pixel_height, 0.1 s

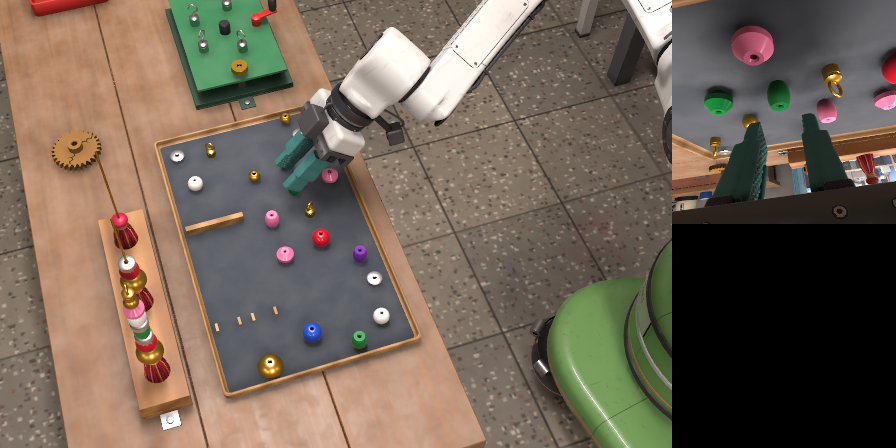R -66 1040 803, -61 77 -20, 31 0 -95, 32. Base. Camera 1095, 0 83 56, 100 0 0

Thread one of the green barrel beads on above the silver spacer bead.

R290172051500500500500 B500500500
